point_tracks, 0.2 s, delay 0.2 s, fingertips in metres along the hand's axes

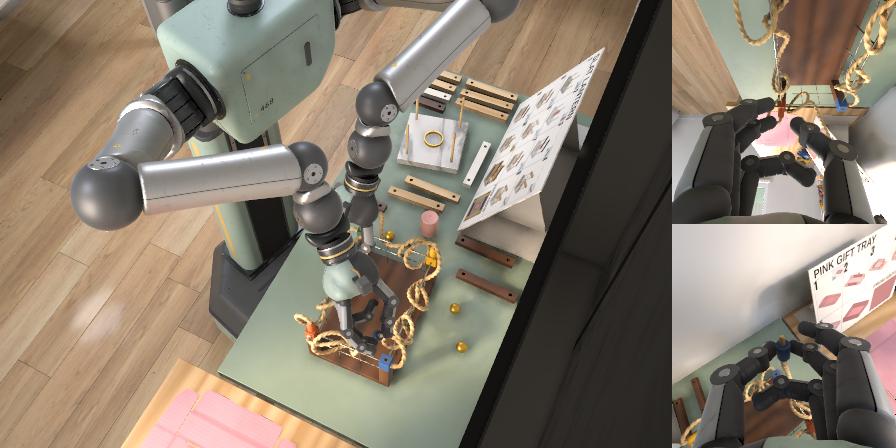R 67 181 1181, 41 88 25, -85 46 -24, 10, tips 0 -16 145, 23 24 147, 0 11 147, -23 -21 97. L 15 52 1379, -19 79 58, 84 43 -32, 15, tips 0 16 145, 23 -19 146, 0 -16 146, -23 22 97. Base. Camera 1442, -6 -52 -85
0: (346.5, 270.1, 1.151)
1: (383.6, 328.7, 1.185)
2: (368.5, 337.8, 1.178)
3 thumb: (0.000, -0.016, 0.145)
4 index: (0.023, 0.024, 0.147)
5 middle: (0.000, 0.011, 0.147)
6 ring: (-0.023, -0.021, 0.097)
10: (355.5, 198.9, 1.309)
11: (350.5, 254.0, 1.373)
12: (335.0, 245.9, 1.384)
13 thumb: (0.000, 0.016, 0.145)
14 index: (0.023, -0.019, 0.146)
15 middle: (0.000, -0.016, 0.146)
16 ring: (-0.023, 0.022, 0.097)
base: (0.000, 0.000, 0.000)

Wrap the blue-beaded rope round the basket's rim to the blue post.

0: (347.0, 265.7, 1.149)
1: (383.3, 326.0, 1.178)
2: (373.2, 332.4, 1.173)
3 thumb: (0.000, -0.010, 0.143)
4 index: (0.023, 0.025, 0.146)
5 middle: (0.000, 0.004, 0.144)
6 ring: (-0.023, -0.021, 0.098)
10: (355.6, 198.8, 1.310)
11: (350.6, 253.9, 1.373)
12: (335.1, 245.9, 1.384)
15 middle: (0.000, -0.016, 0.147)
16 ring: (-0.023, 0.022, 0.098)
